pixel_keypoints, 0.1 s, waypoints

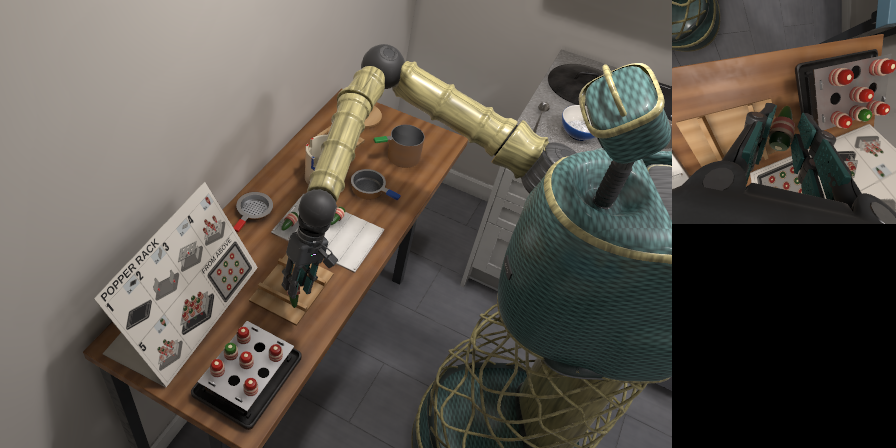R -95 149 1622, -23 80 56, -80 17 -58, 32. Base. Camera 1464, 6 -67 -74

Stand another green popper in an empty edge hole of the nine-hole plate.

R462553475457600481443610482 B500500501
